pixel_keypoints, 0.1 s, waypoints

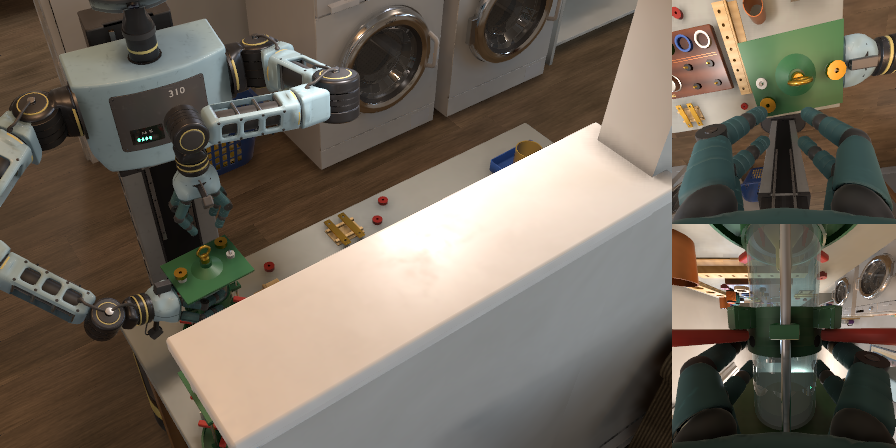R -258 133 1544, 79 -21 57, -57 -58 58, 67, tips 19 -41 130, 19 43 131, -19 39 131, -19 -38 131. L -259 -8 1479, 1 71 70, -92 29 -28, 34, tips 19 25 131, 19 -25 131, -19 -24 131, -19 24 131. Base. Camera 1343, -2 -70 -71

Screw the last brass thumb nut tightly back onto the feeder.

R319620500382613503364579497t499532492i503450483m503454482r503545483 L376428525371497528396492521t500500500i500499499m500499500r500500500 B500500500
